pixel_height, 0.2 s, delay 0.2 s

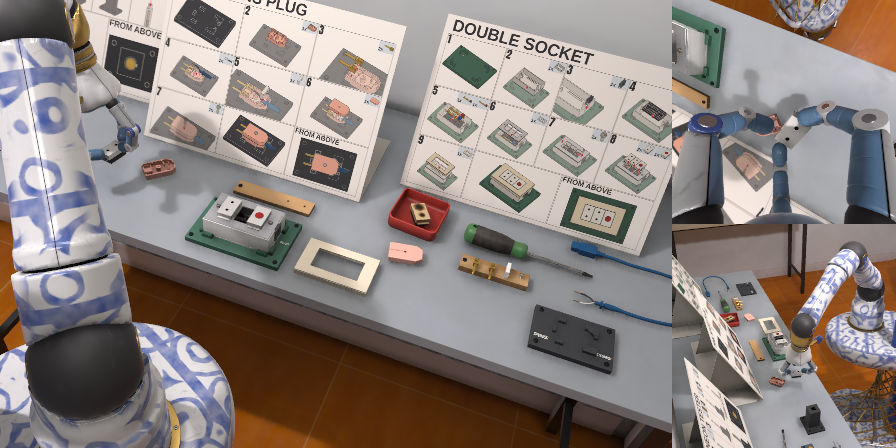R -294 724 867, 29 95 -15, -82 32 47, 35, tips 0 -20 129, 26 9 131, -26 9 132. Base. Camera 798, 6 70 71, 100 -9 0

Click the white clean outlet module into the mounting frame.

R163160093501491503485t500501499i486498493m514498493
